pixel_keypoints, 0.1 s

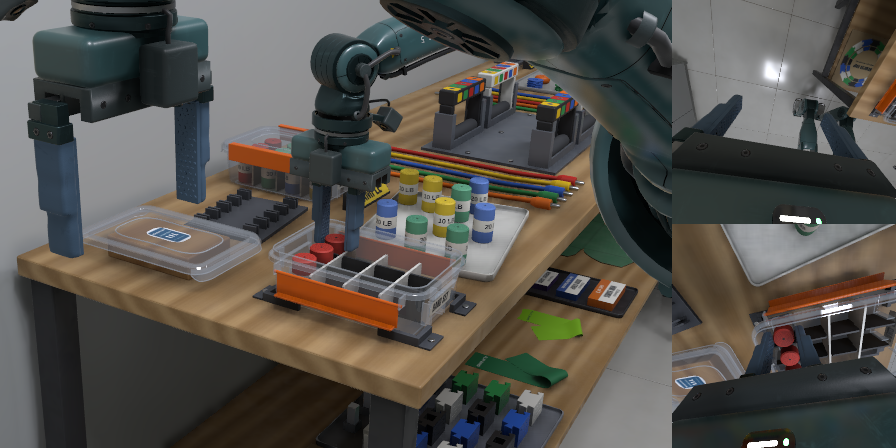R 1 15 1087, -4 93 35, 86 21 -46, 31. L -135 -11 600, -4 93 36, 50 -30 81, 110. Base. Camera 1213, 4 -93 -36

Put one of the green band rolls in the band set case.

R505349494 L290203500 B500500500
